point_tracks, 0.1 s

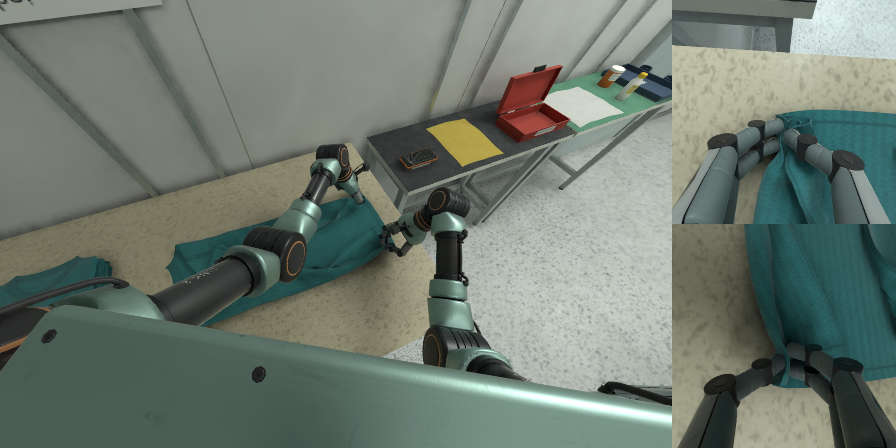R 159 65 735, -45 47 76, -35 -87 33, 0, tips 0 -7 141, 12 10 144, -12 9 144. L 79 -96 838, 38 35 86, 40 77 -49, 1, tips 0 8 142, 12 -9 145, -12 -10 145. Base. Head 9 57. Camera 674, 0 -54 -84
0: (413.2, 226.2, 0.644)
1: (387.6, 247.0, 0.732)
2: (384.8, 241.2, 0.739)
3: (0.000, -0.007, 0.141)
4: (0.012, 0.010, 0.144)
5: (-0.012, 0.009, 0.144)
10: (345.9, 178.4, 0.735)
11: (358.6, 198.0, 0.833)
12: (356.0, 193.9, 0.843)
13: (0.000, 0.008, 0.142)
14: (0.012, -0.009, 0.145)
15: (-0.012, -0.010, 0.145)
base: (0.000, 0.000, 0.000)
head: (0.148, 1.000)

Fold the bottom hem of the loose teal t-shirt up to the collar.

0: (412.6, 225.9, 0.647)
1: (387.2, 246.7, 0.734)
2: (384.4, 240.9, 0.741)
3: (0.000, 0.009, 0.132)
4: (0.012, -0.006, 0.137)
5: (-0.012, -0.006, 0.138)
10: (346.3, 179.7, 0.736)
11: (359.0, 199.3, 0.834)
12: (356.4, 195.1, 0.844)
13: (0.000, -0.004, 0.136)
14: (0.012, 0.002, 0.141)
15: (-0.012, 0.002, 0.141)
